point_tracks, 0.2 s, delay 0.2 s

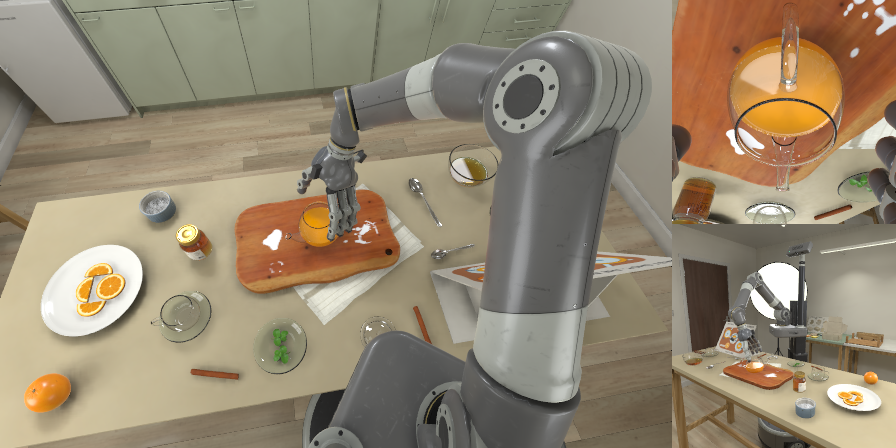R -39 -43 824, -27 66 70, 62 68 -40, 144, tips 0 -84 176, 30 83 178, 0 83 178, -30 83 178. Base. Head 28 60. Camera 827, 0 -51 -86
0: (332.3, 170.6, 0.740)
1: (302.0, 186.7, 0.857)
2: (339.8, 228.1, 0.791)
3: (0.000, -0.084, 0.176)
4: (0.030, 0.083, 0.178)
5: (0.000, 0.083, 0.178)
6: (-0.030, 0.083, 0.178)
base: (0.000, 0.000, 0.000)
head: (0.486, 1.041)

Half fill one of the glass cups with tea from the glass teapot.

0: (332.0, 187.0, 0.792)
1: (304.7, 201.4, 0.906)
2: (337.5, 238.3, 0.845)
3: (0.000, -0.081, 0.177)
4: (0.030, 0.079, 0.178)
5: (0.000, 0.079, 0.178)
6: (-0.030, 0.079, 0.178)
head: (0.483, 1.040)
